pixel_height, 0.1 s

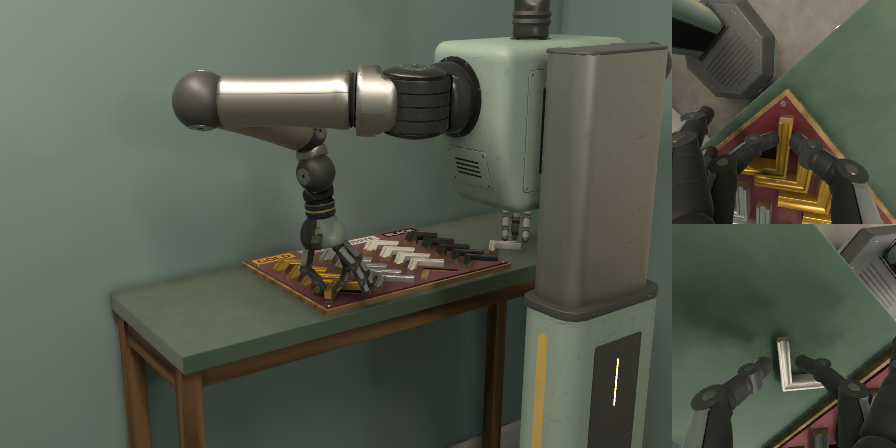R 429 593 1974, -3 100 -3, -21 -4 -98, 23, tips 0 -21 145, 23 102 129, 0 19 146, -23 103 129. L -20 590 1599, 10 99 -2, -98 10 20, 8, tips 0 14 144, 23 -77 145, 0 -12 146, -23 -79 145. Base. Camera 636, 0 28 96, 100 1 0

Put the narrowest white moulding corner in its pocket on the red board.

R513233037500500500499t500500500i500499501m500500500r500500500 L328287041499500500492t500481491i500499500m500529484r500500500 B500500500
